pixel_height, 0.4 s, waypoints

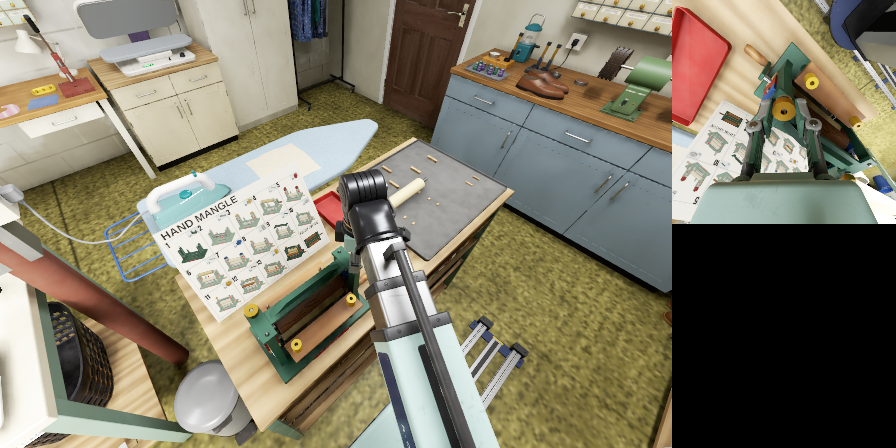R 46 561 355, 0 100 0, -12 0 -99, 29. Base. Head 50 50. Camera 778, 0 77 64, 100 0 0

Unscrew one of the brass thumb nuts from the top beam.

R354260217499367500490
